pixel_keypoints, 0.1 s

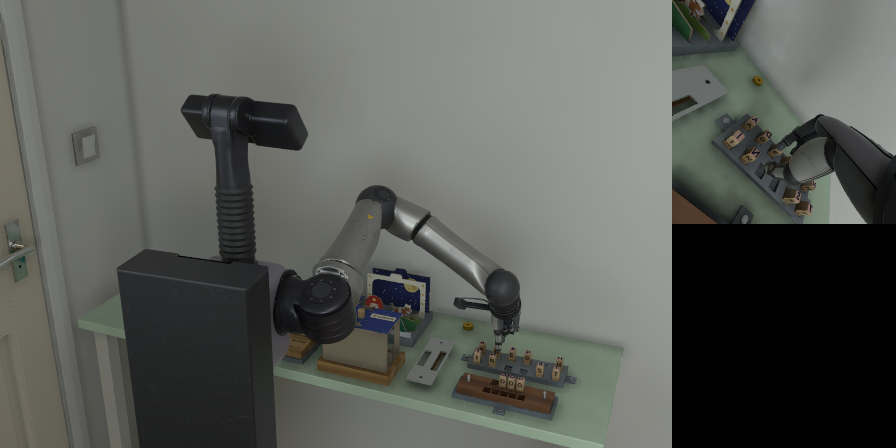R 357 254 1660, 1 93 37, 42 -34 84, 11, tips 13 23 105, 13 56 106, 5 37 62, -8 34 55. Base. Camera 917, -1 -93 -36

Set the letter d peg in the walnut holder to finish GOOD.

R665592525659670523662659526t500499500i500500500m500500500r500500500 B500500500
